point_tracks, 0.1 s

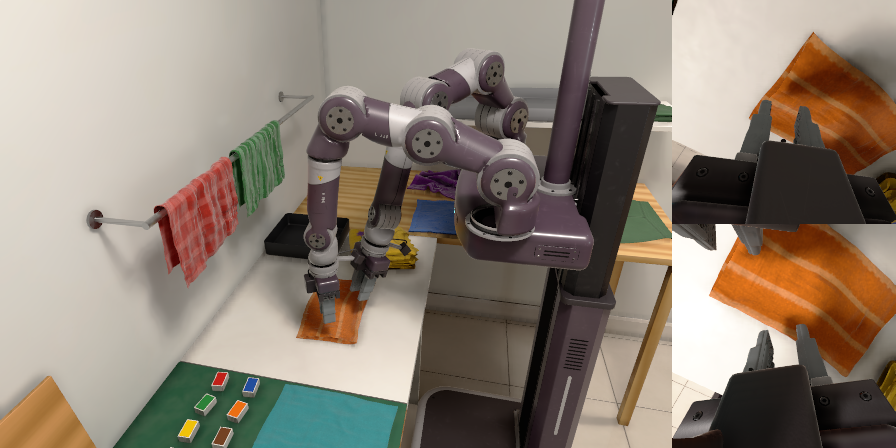R 61 171 1202, -24 86 45, -49 -50 71, 29. L -21 215 1139, 6 88 48, -24 -45 86, 29. Base. Camera 1565, -5 -88 -48
0: (371.7, 250.7, 1.149)
1: (363.9, 295.8, 1.185)
2: (353.9, 284.3, 1.220)
10: (323.0, 270.8, 1.082)
11: (324.2, 305.8, 1.160)
12: (328.8, 318.1, 1.118)
base: (0.000, 0.000, 0.000)

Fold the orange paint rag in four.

0: (369.5, 255.0, 1.133)
1: (360.1, 300.7, 1.168)
2: (351.4, 287.7, 1.207)
10: (318.1, 270.6, 1.086)
11: (321.0, 305.1, 1.166)
12: (322.6, 318.6, 1.121)
